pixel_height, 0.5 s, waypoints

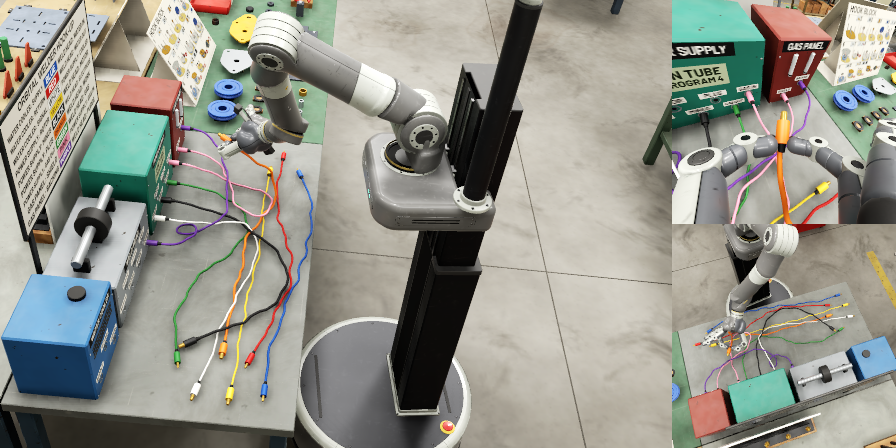R -184 1301 1742, -61 60 52, 53 -18 83, 10, tips 0 -20 157, 30 121 160, 0 14 160, -30 126 156. Base. Camera 1490, 6 67 74, 100 -9 0

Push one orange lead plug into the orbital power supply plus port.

R192173105488449477490t500516491i500505496m500473481r500500500 B500500500
